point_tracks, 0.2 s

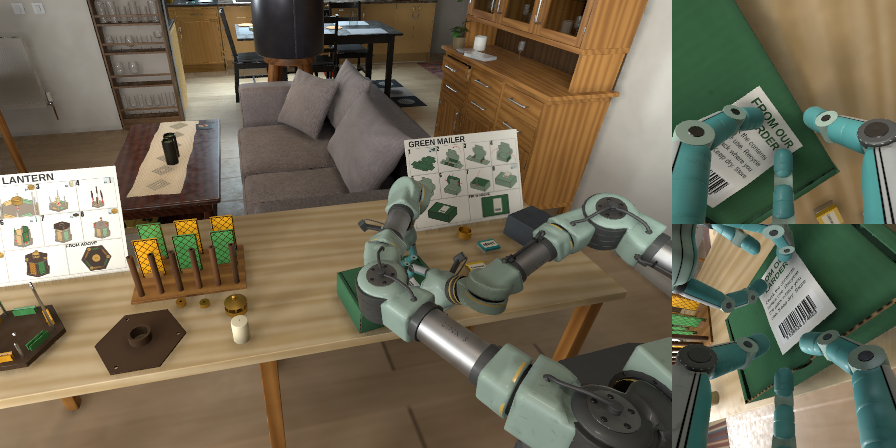R 177 156 1020, -48 12 87, 34 94 6, 30, tips 0 -23 147, 21 12 147, -20 12 147. L 145 98 1130, -9 68 73, -34 -71 61, 40, tips 0 27 147, 23 -14 147, -25 -15 147. Base. Camera 1605, 1 -83 -56
0: (443.7, 288.7, 0.916)
1: (405.2, 278.0, 1.018)
2: (412.0, 297.4, 1.021)
3: (0.000, -0.023, 0.147)
4: (0.021, 0.012, 0.147)
5: (-0.020, 0.012, 0.147)
10: (398.0, 229.9, 1.042)
11: (384.5, 251.2, 1.148)
12: (393.9, 268.4, 1.111)
13: (0.000, 0.027, 0.147)
14: (0.023, -0.014, 0.147)
15: (-0.025, -0.015, 0.147)
base: (0.000, 0.000, 0.000)

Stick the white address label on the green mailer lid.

0: (443.7, 288.5, 0.917)
1: (405.1, 278.0, 1.019)
2: (411.9, 297.3, 1.022)
3: (0.000, -0.022, 0.147)
5: (-0.020, 0.011, 0.147)
10: (396.9, 232.3, 1.046)
11: (383.1, 252.6, 1.154)
12: (393.3, 271.4, 1.114)
13: (0.000, 0.028, 0.147)
14: (0.029, -0.014, 0.149)
15: (-0.026, -0.019, 0.148)
